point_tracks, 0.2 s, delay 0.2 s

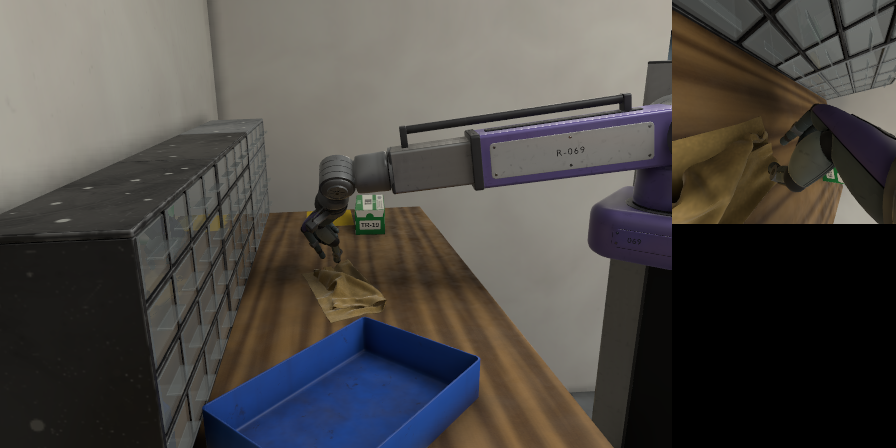R -16 68 1135, 34 80 49, -69 -14 71, 14, tips 15 25 122, 16 71 123, 7 37 87, -9 31 78, -18 32 70. Camera 423, -3 -96 -28
0: (307.4, 209.3, 1.076)
1: (333.0, 255.7, 1.123)
2: (322.4, 252.9, 1.147)
3: (0.015, 0.025, 0.122)
4: (0.016, 0.071, 0.123)
5: (0.007, 0.037, 0.087)
6: (-0.009, 0.031, 0.078)
7: (-0.018, 0.032, 0.070)

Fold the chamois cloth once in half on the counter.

0: (311.2, 207.1, 1.081)
1: (332.8, 256.0, 1.124)
2: (319.6, 255.5, 1.141)
4: (0.016, 0.070, 0.123)
6: (-0.009, 0.031, 0.077)
7: (-0.018, 0.033, 0.071)
